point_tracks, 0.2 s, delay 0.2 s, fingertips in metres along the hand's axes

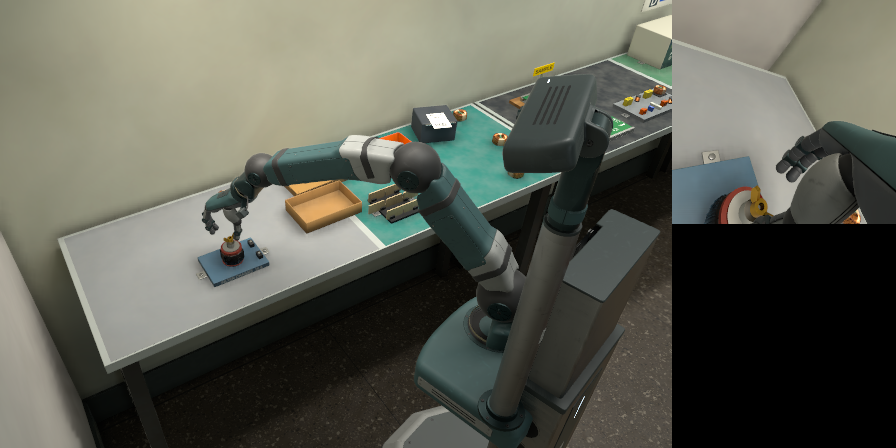R -275 19 1456, -1 76 65, -92 -26 29, 50, tips 15 14 124, 21 79 125, 4 79 125. Base. Camera 1868, 0 -76 -64
0: (217.7, 192.1, 1.379)
1: (235.8, 234.6, 1.446)
2: (211.4, 227.2, 1.466)
3 thumb: (0.015, 0.014, 0.124)
4 index: (0.021, 0.079, 0.125)
5 middle: (0.004, 0.079, 0.125)
base: (0.000, 0.000, 0.000)

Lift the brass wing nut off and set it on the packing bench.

0: (220.9, 194.7, 1.374)
1: (239.1, 237.2, 1.441)
2: (214.4, 229.8, 1.462)
3 thumb: (0.015, 0.015, 0.124)
4 index: (0.021, 0.080, 0.125)
